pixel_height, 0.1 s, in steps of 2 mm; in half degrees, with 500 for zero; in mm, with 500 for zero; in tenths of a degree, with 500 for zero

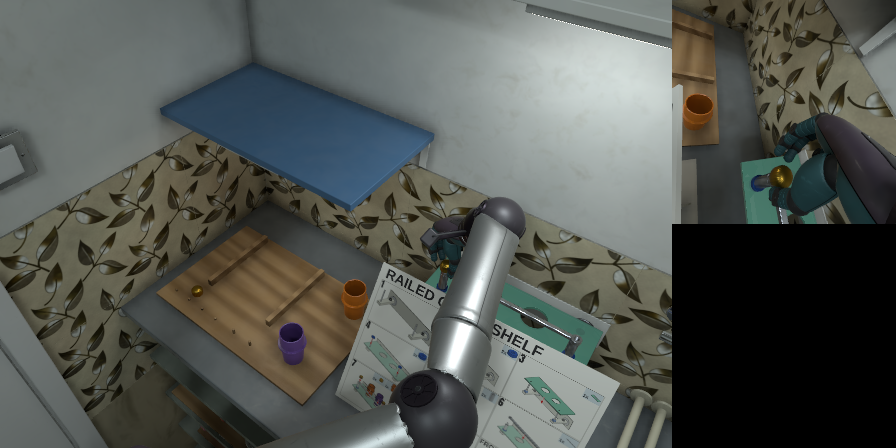R 214 755 708, 0 100 0, -25 0 97, 34, tips 10 19 125, 24 68 125, 7 68 125, -10 40 66, -21 39 59. Base. Camera 1834, 0 68 74, 100 0 0

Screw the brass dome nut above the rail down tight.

R438268539500500500486t503514498i500500500m500500500r500500500l500500499 B500500501
